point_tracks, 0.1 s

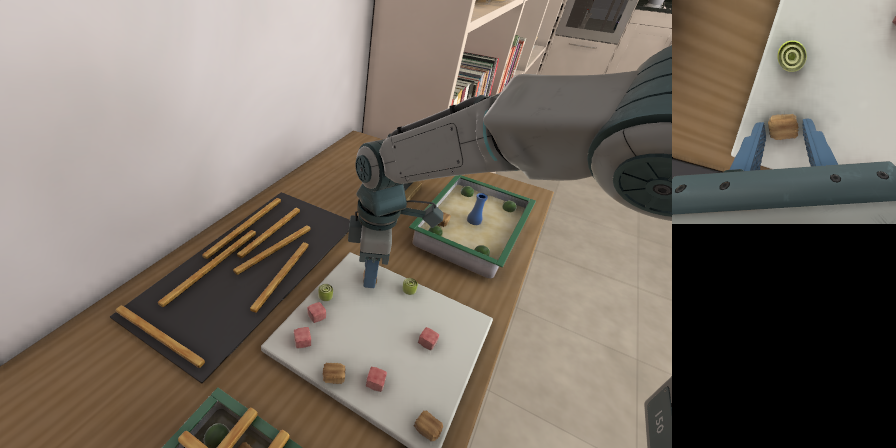R 63 87 705, -4 78 62, -11 61 -78, 40. Base. Camera 537, 4 -79 -62
0: (376.5, 218.4, 0.631)
1: (369.9, 259.1, 0.729)
2: (368.7, 282.5, 0.682)
base: (0.000, 0.000, 0.000)

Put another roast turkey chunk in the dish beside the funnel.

0: (376.9, 221.8, 0.636)
1: (370.2, 261.8, 0.734)
2: (369.0, 285.2, 0.686)
